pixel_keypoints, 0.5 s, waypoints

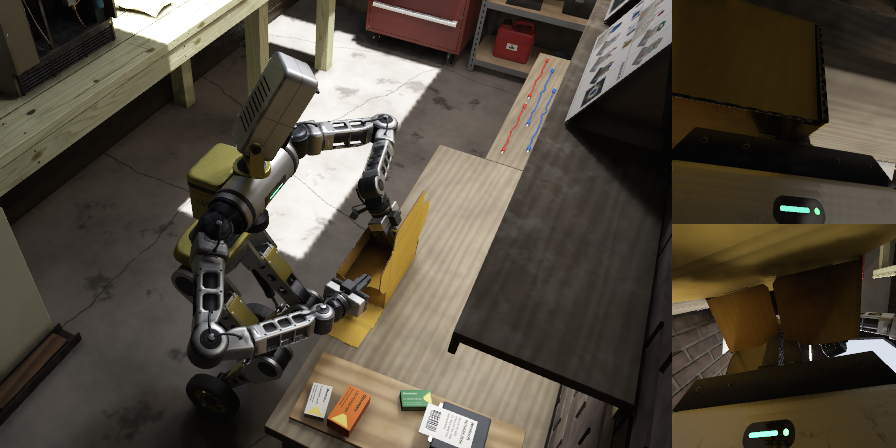R 79 152 1695, 56 -40 73, -82 -43 39, 3. L 180 61 1857, 40 79 46, 46 -61 65, 9. Base. Camera 1347, 5 -72 -70

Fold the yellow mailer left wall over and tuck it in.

R503623494532593494521586496 L542486494560528496555541491 B500500500
